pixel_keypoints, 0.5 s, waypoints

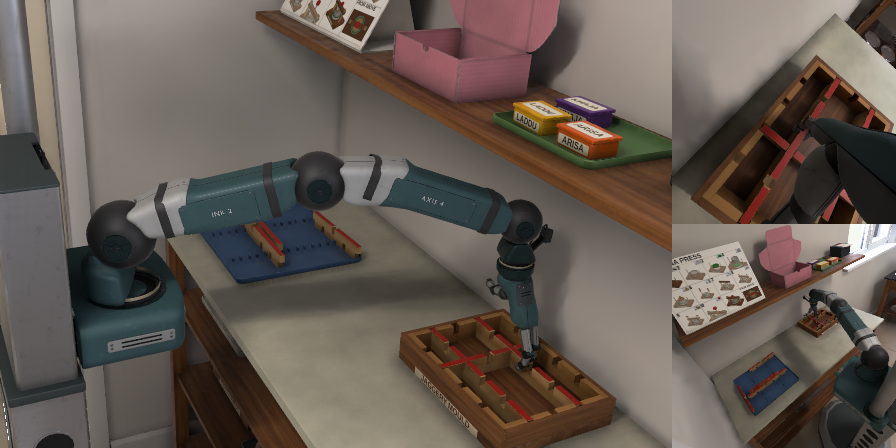R 317 191 1577, -24 49 84, 31 86 -41, 96, tips 15 -36 106, 23 129 107, 2 130 109. Base. Camera 908, 5 -90 -42

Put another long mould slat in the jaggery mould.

R694612500654610500679693501t500500500i505521479m502493509
